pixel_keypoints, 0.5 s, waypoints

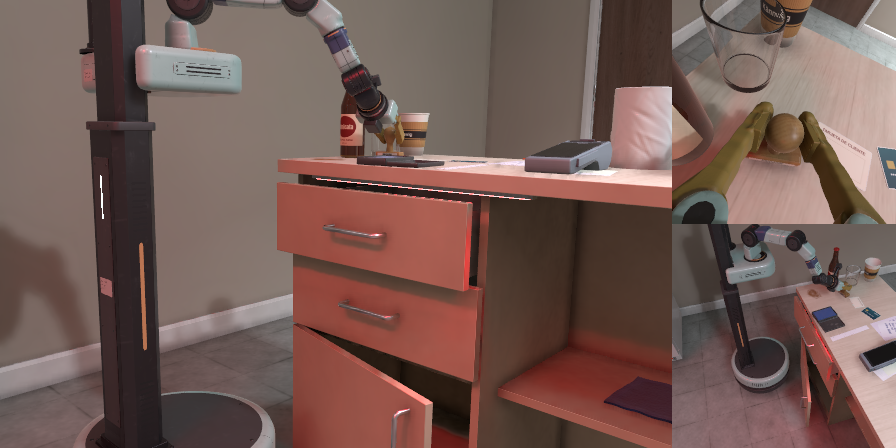R 133 -210 1467, 40 41 82, 88 9 -47, 23. Camera 859, 1 -99 -16

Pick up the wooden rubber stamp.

R536317496550360493557360500
